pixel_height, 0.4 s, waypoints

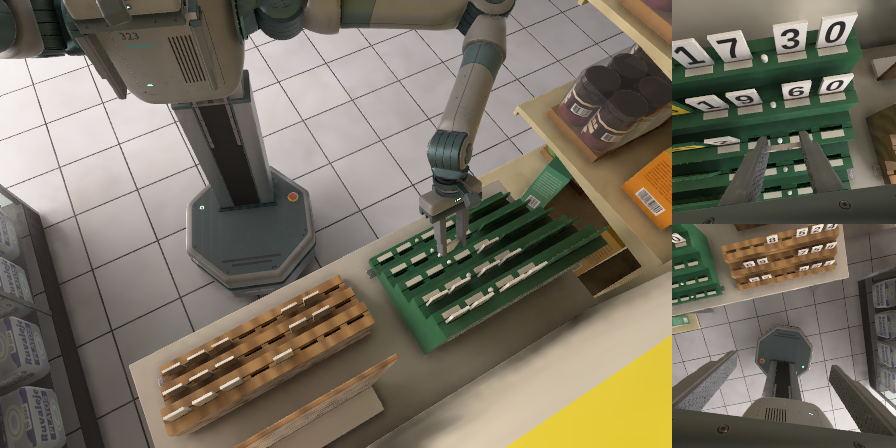R -253 507 477, 0 100 0, -99 0 -14, 128. L 282 920 386, 20 90 -38, -88 0 -48, 43. Base. Camera 1150, 1 90 43, 100 -1 0

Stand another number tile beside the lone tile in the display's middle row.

R166083643500500500500 L473248203500500500490 B500499500
